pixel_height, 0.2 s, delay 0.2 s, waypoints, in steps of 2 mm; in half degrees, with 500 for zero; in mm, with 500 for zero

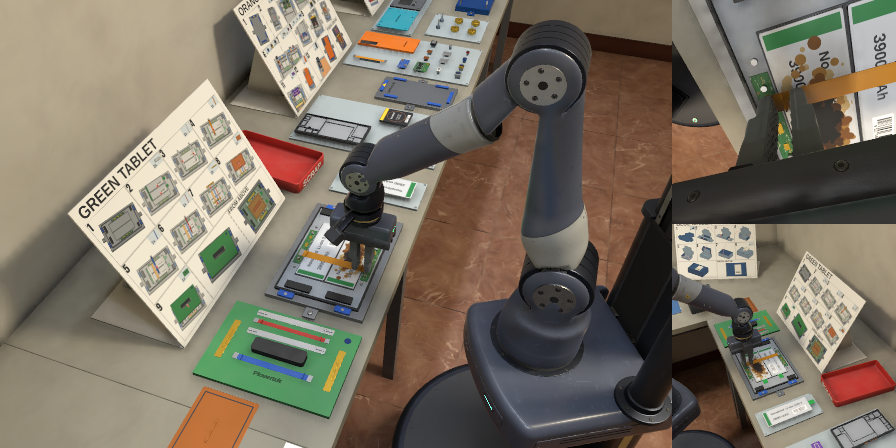R 48 863 824, 1 100 0, -94 0 34, 13. Camera 1673, 0 68 73, 100 0 0

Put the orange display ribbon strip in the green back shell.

R361262405500502500487
